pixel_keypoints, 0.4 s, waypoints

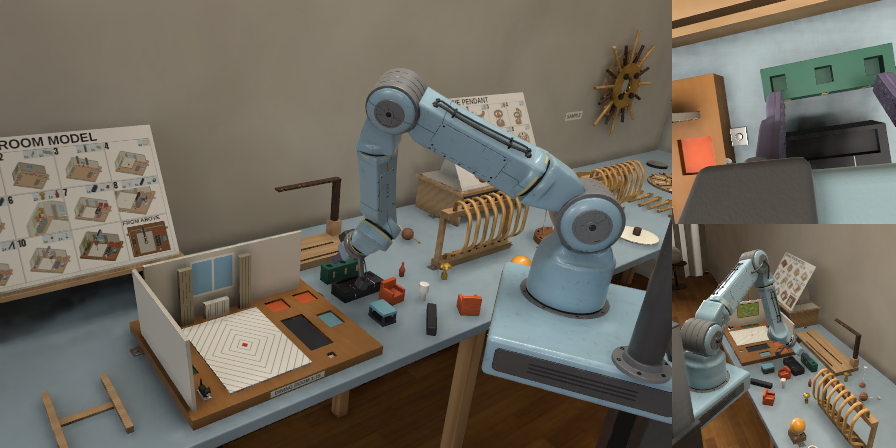R 5 88 1423, -47 39 79, 80 -19 57, 66. Base. Camera 702, 7 -91 -40

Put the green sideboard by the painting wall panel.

R524526503485558502514545504 B500500500
